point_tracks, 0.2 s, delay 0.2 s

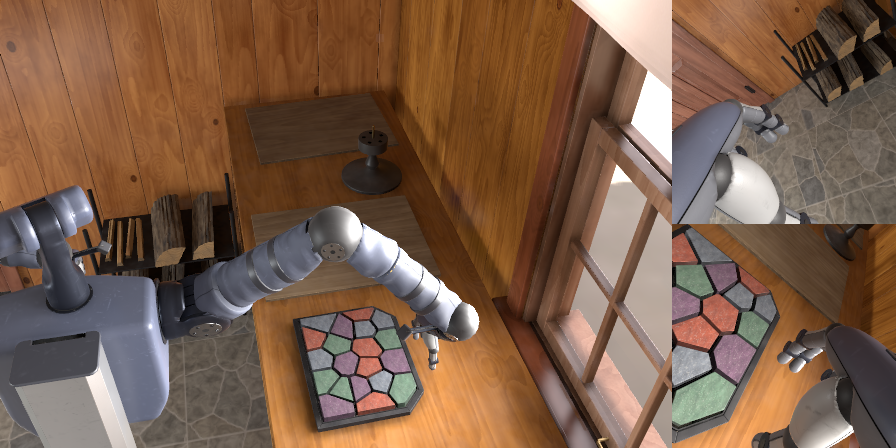R 196 270 1498, 1 77 64, -22 -62 75, 70, tips 15 4 125, 24 89 126, 7 89 125, -10 41 66, -22 39 60. L -626 148 1685, 0 77 64, 34 61 -72, 85, tips 15 3 125, 24 -97 125, 6 -97 126, -10 -40 66, -21 -39 59. Base. Camera 2143, 0 -76 -64
0: (429.5, 309.4, 1.422)
1: (431.9, 363.6, 1.464)
2: (418.6, 332.0, 1.532)
3: (0.015, 0.004, 0.125)
4: (0.024, 0.089, 0.126)
5: (0.007, 0.089, 0.125)
6: (-0.010, 0.041, 0.066)
7: (-0.022, 0.039, 0.060)
10: (66.6, 247.1, 1.608)
11: (80.4, 298.3, 1.647)
12: (77.4, 269.5, 1.723)
13: (0.015, 0.003, 0.125)
14: (0.024, -0.097, 0.125)
15: (0.006, -0.097, 0.126)
16: (-0.010, -0.040, 0.066)
17: (-0.021, -0.039, 0.059)
base: (0.000, 0.000, 0.000)

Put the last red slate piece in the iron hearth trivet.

0: (440.6, 301.5, 1.418)
1: (442.1, 355.8, 1.462)
2: (428.4, 324.2, 1.529)
3: (0.015, 0.003, 0.125)
4: (0.024, 0.090, 0.126)
6: (-0.010, 0.041, 0.067)
7: (-0.021, 0.039, 0.059)
10: (66.6, 247.1, 1.608)
11: (80.3, 298.3, 1.647)
12: (77.3, 269.5, 1.723)
